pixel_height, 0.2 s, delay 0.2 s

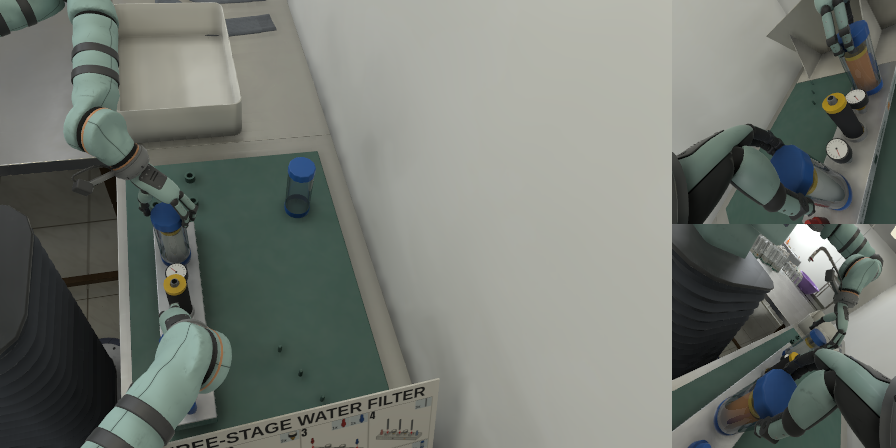R -138 796 305, 0 100 0, -40 0 92, 58, tips 13 4 104, 18 74 105, 3 75 105. L -201 797 547, -1 100 0, -98 -1 18, 60, tips 13 -2 105, 18 -74 105, 4 -75 105. Base. Camera 985, 11 81 57, 99 -14 0

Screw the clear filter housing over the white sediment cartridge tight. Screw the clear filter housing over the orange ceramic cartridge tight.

R178343189500436500480t500502500i500498500m500495500 L167215189501439499490t500494500i499501500m500505500 B500500500
